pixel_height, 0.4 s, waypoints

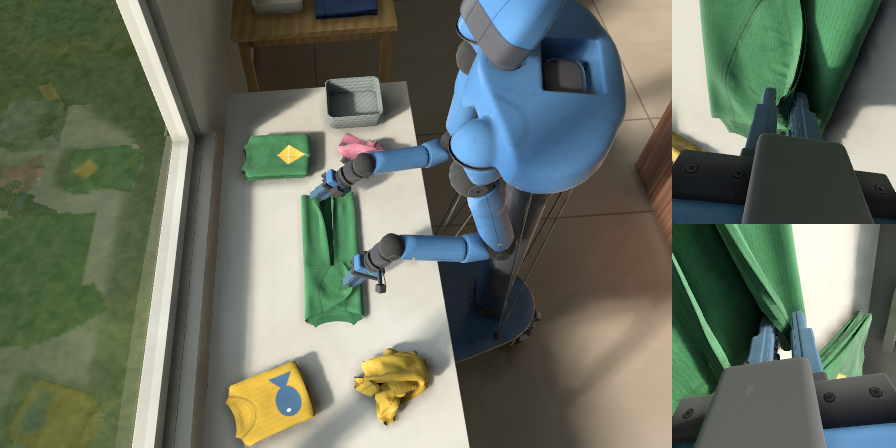R -145 1645 1240, -74 67 -4, -67 -74 -4, 17. L -34 1639 902, -56 83 -3, 83 56 4, 17. Base. Camera 1676, -4 83 56, 100 5 0

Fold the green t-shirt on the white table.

R317194036500500500505 L351280041501499495506 B500500500
